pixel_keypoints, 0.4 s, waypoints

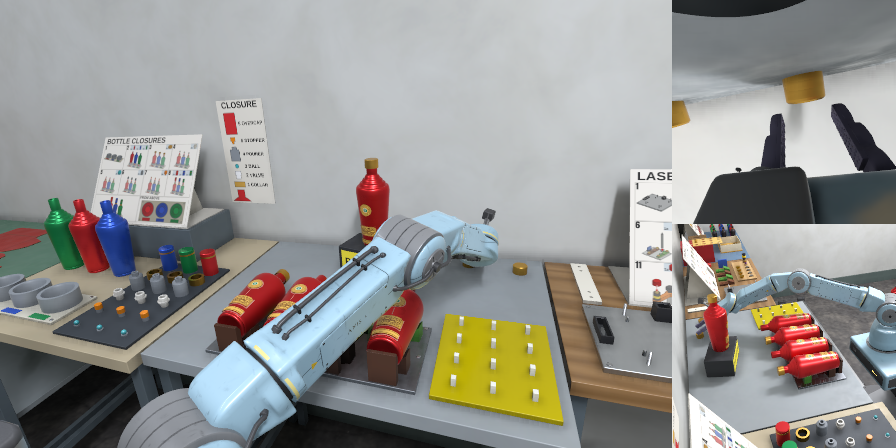R 384 75 1081, 34 14 93, -93 -5 35, 47. Base. Camera 500, -8 -94 -34

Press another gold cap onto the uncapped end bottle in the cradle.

R637548509 B500501500
